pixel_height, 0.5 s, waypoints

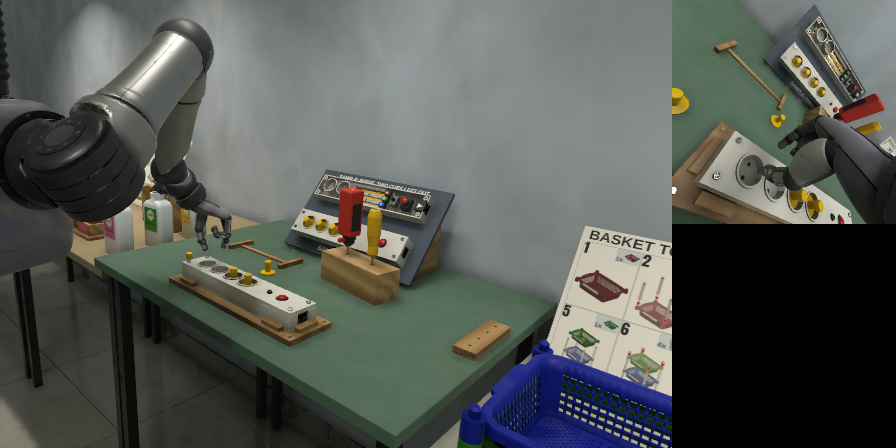R -253 340 1042, 1 100 -1, 81 0 58, 17, tips 13 19 104, 13 60 105, 5 37 62, -8 34 55. Base. Camera 433, 1 26 97, 100 -5 0

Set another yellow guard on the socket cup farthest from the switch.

R199236092501427500501t500499501i500500500m500500500r500500500
